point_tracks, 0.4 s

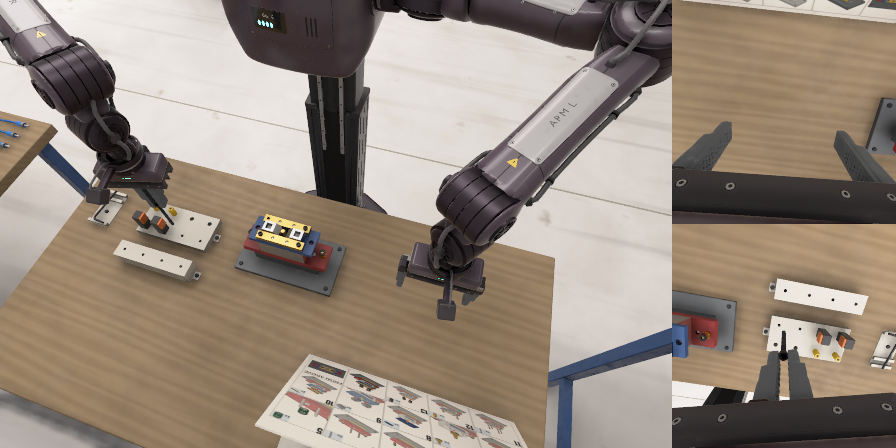R -350 -46 764, 2 49 87, -100 -3 4, 8. L 178 119 714, 3 49 87, -95 -25 17, 110. Base. Camera 857, -3 -49 -87
0: (126.4, 160.9, 0.659)
1: (163.5, 199.7, 0.763)
2: (149.3, 199.3, 0.764)
10: (446.6, 261.2, 0.609)
11: (397.3, 277.9, 0.725)
12: (467.9, 297.9, 0.703)
base: (0.000, 0.000, 0.000)

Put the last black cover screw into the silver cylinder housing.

0: (176.6, 150.5, 0.642)
1: (205.7, 190.6, 0.747)
2: (195.2, 191.8, 0.747)
10: (446.9, 261.2, 0.610)
11: (397.6, 277.9, 0.725)
12: (468.1, 297.9, 0.703)
